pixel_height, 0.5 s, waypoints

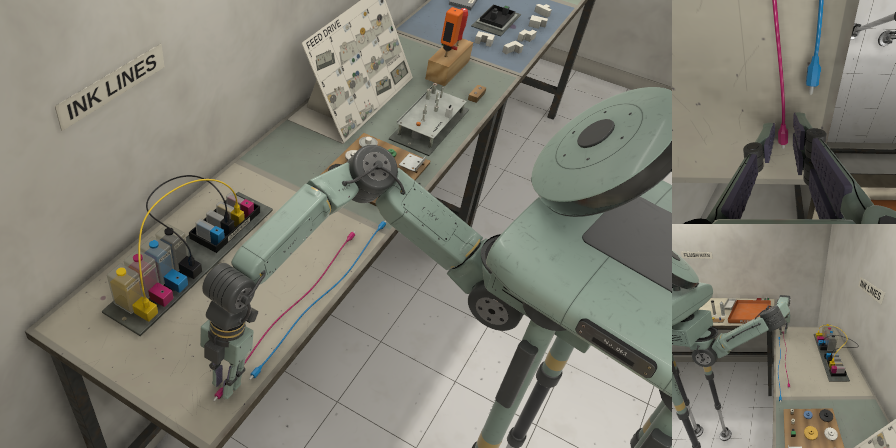R -146 1163 740, -7 99 -12, 86 0 -51, 22. Base. Camera 1192, 4 70 71, 100 -6 0

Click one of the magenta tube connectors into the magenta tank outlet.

R224383020500500500478 B500500500
